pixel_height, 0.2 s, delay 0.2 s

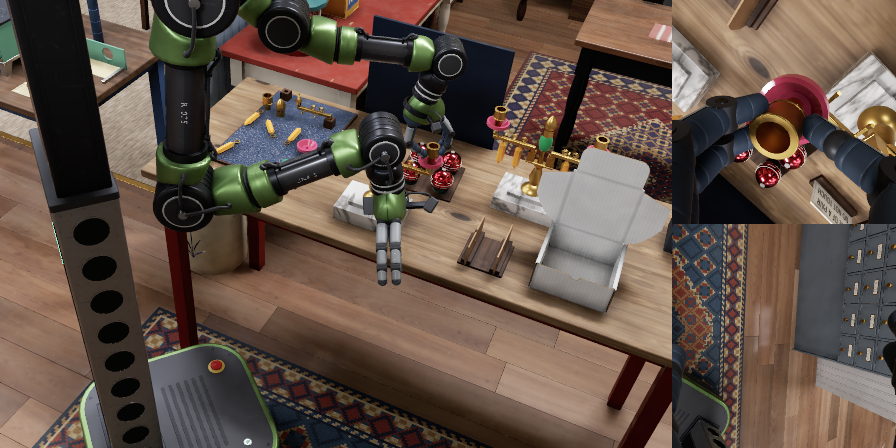R 149 912 920, 10 77 -63, -20 -60 -77, 126, tips 0 -75 146, 12 74 147, -12 74 147. L 270 976 1380, 29 96 6, -94 29 -18, 22, tips 0 20 144, 12 -18 146, -12 -21 146. Base. Camera 1221, 3 66 75, 100 -5 0

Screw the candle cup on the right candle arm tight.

R392270309500500500500t500500500i500500500m500500500 L431148245499624502485t500491497i500506498m500509497 B500500500
